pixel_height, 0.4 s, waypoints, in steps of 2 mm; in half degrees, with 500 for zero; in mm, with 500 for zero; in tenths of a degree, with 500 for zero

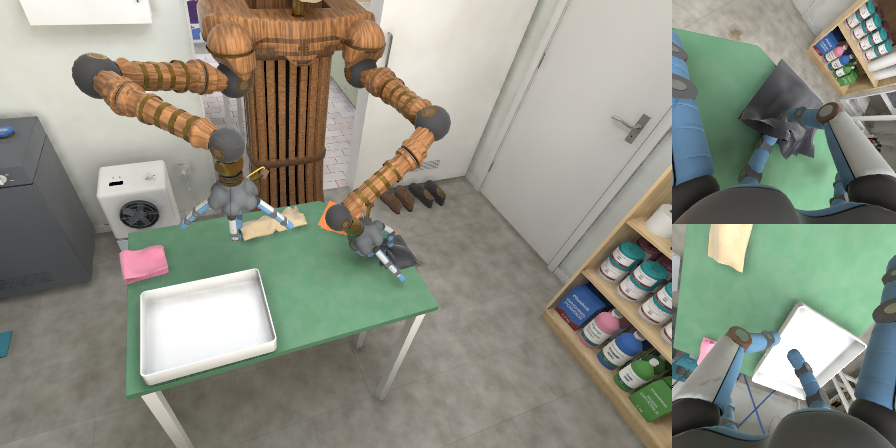R -206 799 753, 0 100 0, 9 0 -100, 22, tips 0 -21 179, 146 0 157, 0 21 179, -146 0 157. L 264 987 887, 64 72 26, 67 -69 26, 22, tips 0 21 179, 146 0 158, 0 -21 179, -145 0 158. Base. Camera 1860, 7 70 71, 100 -9 0

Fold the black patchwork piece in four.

R237228530500500500499t500500500i500500500m500500500r500500500 L376246444498500503501i501500500m500500500r500500500 B500500500
